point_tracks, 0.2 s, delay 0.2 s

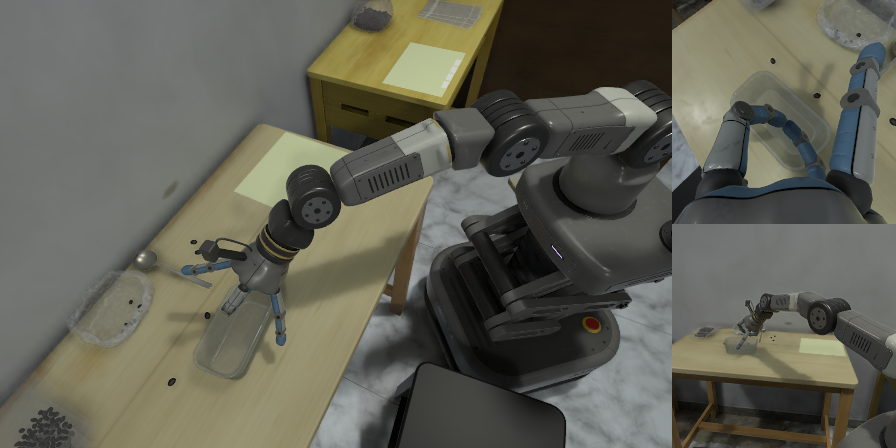R -161 129 599, -57 72 39, 22 -32 92, 0, tips 0 -6 112, 89 0 115, 0 7 112, -91 0 113. Camera 642, -6 -58 -81
0: (270.0, 252.7, 0.552)
1: (227.6, 310.0, 0.589)
2: (233.7, 303.3, 0.608)
3: (0.000, -0.006, 0.112)
4: (0.089, 0.000, 0.115)
5: (0.000, 0.007, 0.112)
6: (-0.091, 0.000, 0.113)

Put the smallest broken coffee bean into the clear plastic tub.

0: (269.6, 277.8, 0.562)
1: (218.7, 332.6, 0.586)
2: (224.9, 326.7, 0.605)
3: (0.000, -0.004, 0.110)
4: (0.093, 0.000, 0.111)
5: (0.000, 0.004, 0.110)
